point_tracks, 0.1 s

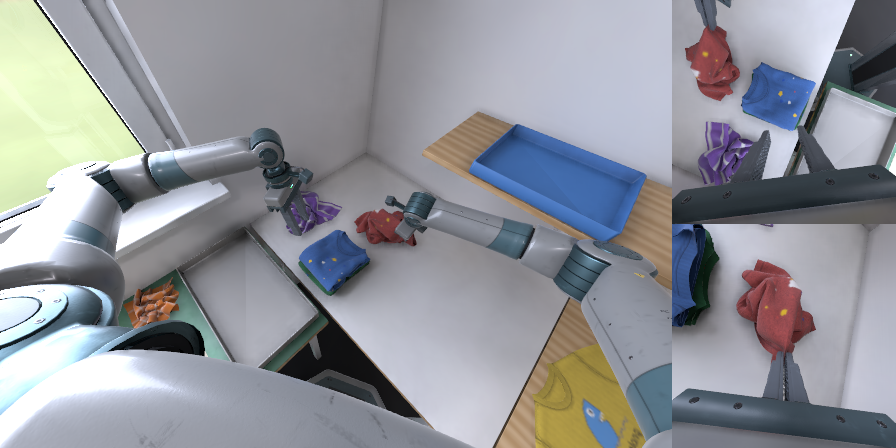R 259 18 875, 17 22 96, 65 -75 6, 4. L -106 0 736, 19 65 74, -28 75 -59, 50. Base. Head 18 52. Camera 1593, 0 -61 -79
0: (412.2, 220.3, 0.759)
1: (405.6, 230.7, 0.874)
2: (409.8, 225.7, 0.875)
10: (286.5, 193.5, 0.648)
11: (295.4, 232.1, 0.715)
12: (304.0, 214.5, 0.757)
base: (0.000, 0.000, 0.000)
head: (0.315, 0.909)

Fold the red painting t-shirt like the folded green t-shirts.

0: (422.8, 223.0, 0.724)
1: (412.6, 232.6, 0.840)
2: (416.3, 228.0, 0.841)
